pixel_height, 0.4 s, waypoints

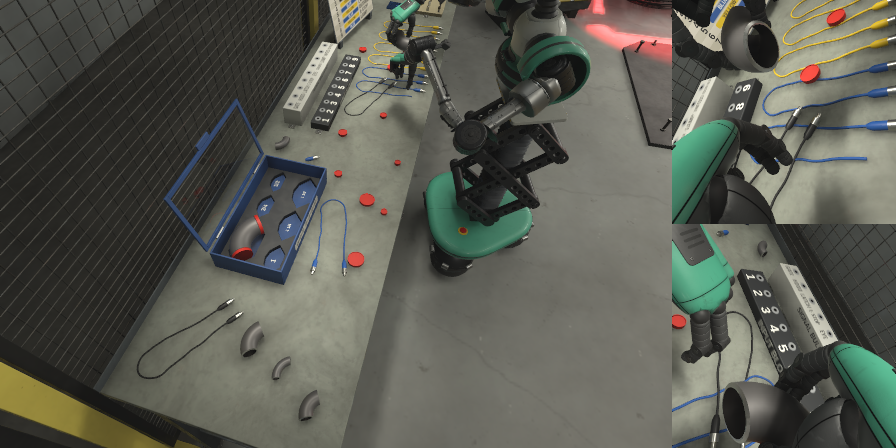R 244 826 1477, 0 100 -1, -91 0 -41, 40, tips 15 20 124, 24 74 125, 6 75 125, -10 42 56, -22 42 51. L 251 899 1328, -1 100 -1, 34 0 -94, 58, tips 15 -10 125, 24 -83 125, 6 -83 125, -10 -40 66, -21 -39 60. Base. Camera 1020, 0 80 60, 100 0 0

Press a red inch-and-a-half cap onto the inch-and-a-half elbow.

R400038196500500500485t504538487i498479495m500480493r500500501l500500500 L403079121500500500501t500500500i500500500m500500500r500499500l500500500 B508530500
